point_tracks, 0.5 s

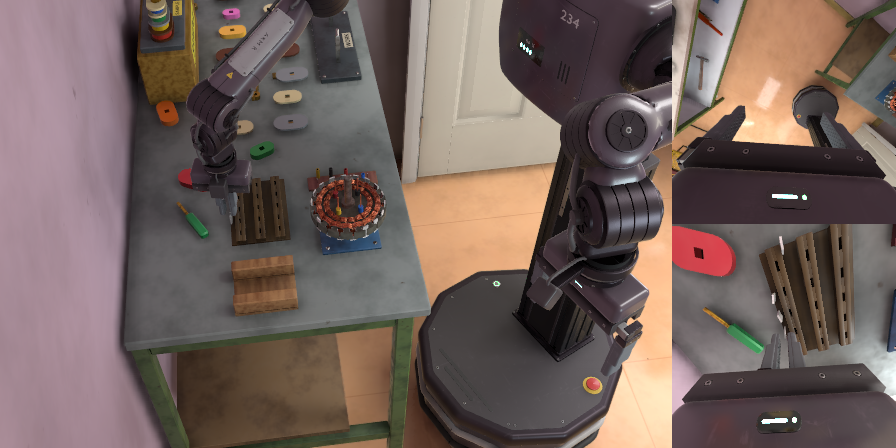R -219 -32 1626, 3 65 76, 100 5 -8, 10. L 279 120 938, 3 64 77, -53 -64 56, 110. Base. Camera 1269, -3 -65 -76
0: (219.2, 165.7, 1.535)
1: (219.8, 206.8, 1.628)
2: (234.6, 207.5, 1.625)
10: (596.2, 264.0, 0.846)
11: (536.1, 288.0, 0.974)
12: (613.8, 367.1, 0.902)
base: (0.000, 0.000, 0.000)

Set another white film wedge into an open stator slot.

0: (220.3, 169.1, 1.543)
1: (220.9, 209.8, 1.636)
2: (235.6, 210.4, 1.634)
10: (596.1, 263.9, 0.846)
11: (536.0, 288.0, 0.974)
12: (613.7, 367.0, 0.902)
